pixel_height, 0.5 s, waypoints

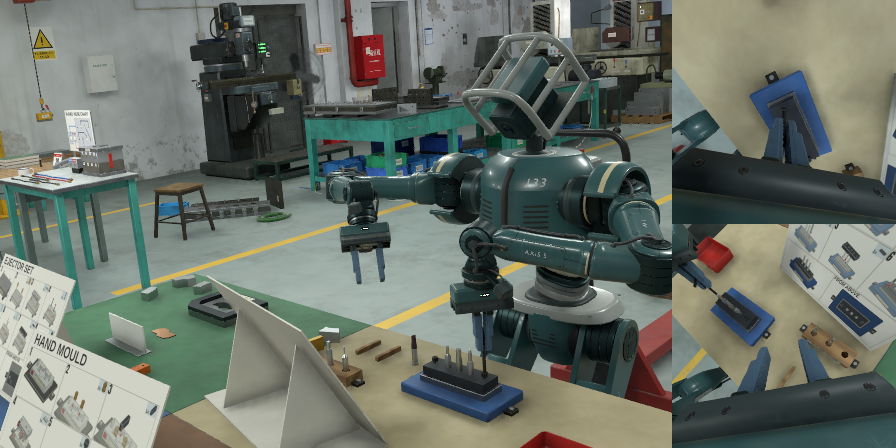R 34 493 1564, 4 79 -62, -100 1 -5, 40. L 236 573 1335, 0 100 0, -100 0 -8, 5. Base. Camera 703, -2 23 97, 100 9 0

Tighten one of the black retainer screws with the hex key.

L482342129500624500495
